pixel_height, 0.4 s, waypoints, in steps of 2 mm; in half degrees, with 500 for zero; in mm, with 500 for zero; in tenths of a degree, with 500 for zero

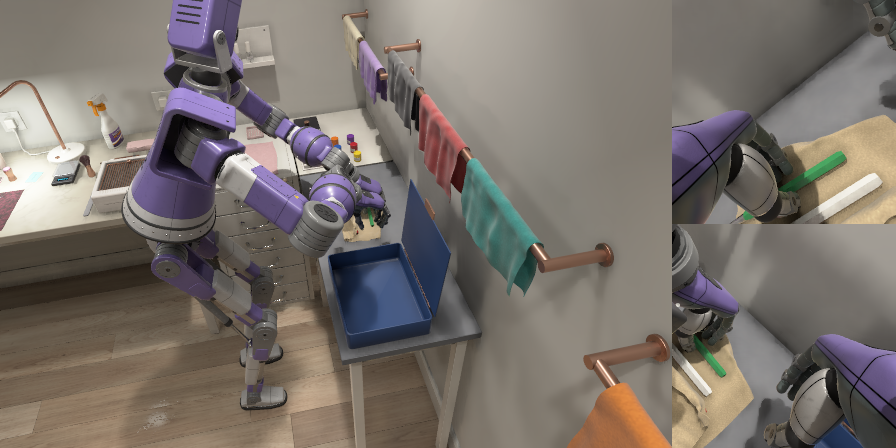R 42 938 1085, 0 100 0, 92 0 39, 36, tips 15 21 125, 21 72 126, 4 73 126, -13 73 122. L 53 1021 1243, 0 100 -1, -100 0 -9, 20, tips 15 -29 124, 21 -65 125, 4 -64 125, -13 -65 122. Base. Camera 1757, -4 65 76, 100 6 0

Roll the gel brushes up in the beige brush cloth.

R369221410500500500499t500500499i500501500r500500500 L369210367500500500501t500500500i500500500m500499500r500500500 B500500500
